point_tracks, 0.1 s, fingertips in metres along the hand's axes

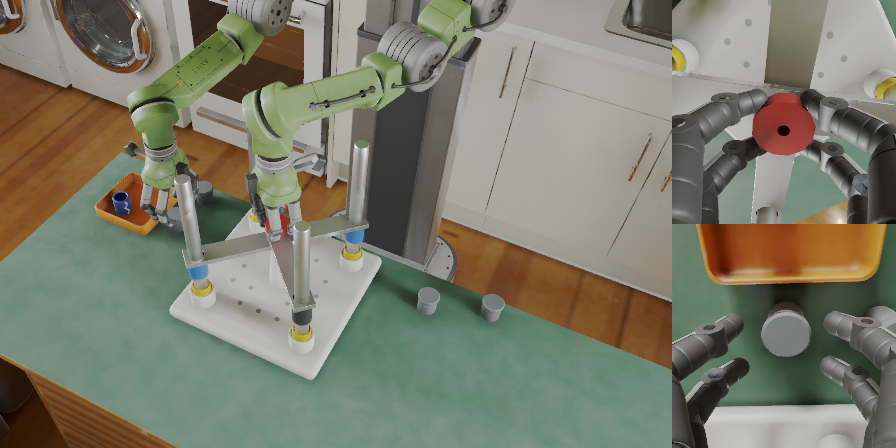R -336 -36 1399, -4 68 74, 44 -65 62, 55, tips 18 -35 146, 18 36 146, -18 36 146, -18 -36 147. L -105 3 1204, -4 67 74, 42 68 -60, 21, tips 19 18 145, 18 -19 145, -18 -17 145, -18 17 145. Base. Camera 1081, 4 -68 -74
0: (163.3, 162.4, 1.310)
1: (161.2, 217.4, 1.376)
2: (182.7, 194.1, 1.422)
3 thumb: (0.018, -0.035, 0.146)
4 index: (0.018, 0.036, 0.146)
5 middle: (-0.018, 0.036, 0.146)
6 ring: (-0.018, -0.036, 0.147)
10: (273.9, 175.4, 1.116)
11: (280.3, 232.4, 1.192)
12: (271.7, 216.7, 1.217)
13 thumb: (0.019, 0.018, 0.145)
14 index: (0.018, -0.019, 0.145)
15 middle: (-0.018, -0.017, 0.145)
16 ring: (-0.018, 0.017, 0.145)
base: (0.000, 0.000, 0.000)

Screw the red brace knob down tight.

0: (163.5, 162.4, 1.310)
1: (161.2, 217.4, 1.375)
2: (182.9, 194.1, 1.422)
3 thumb: (0.018, -0.036, 0.146)
6 ring: (-0.018, -0.035, 0.147)
10: (274.6, 175.6, 1.118)
11: (275.9, 230.2, 1.197)
12: (277.5, 219.2, 1.215)
13 thumb: (0.019, 0.007, 0.141)
14 index: (0.018, -0.002, 0.139)
15 middle: (-0.018, -0.001, 0.139)
16 ring: (-0.018, 0.003, 0.140)
